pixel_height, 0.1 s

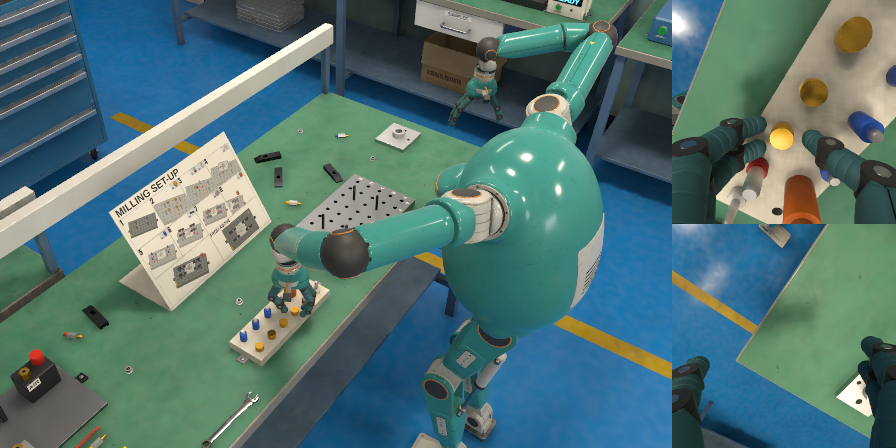R 442 1120 1762, -1 100 0, -100 -1 -6, 126, tips 0 -75 146, 12 74 147, -12 74 147. L -92 1271 1123, 5 100 -1, -99 5 10, 30, tips 0 24 145, 12 -23 146, -12 -23 146. Base. Camera 1311, 1 66 75, 100 -1 0

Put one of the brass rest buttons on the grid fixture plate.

R475119191t500500500i500500500m500500500 L293307040500500500494t500497500i500504500m500503500 B500500500
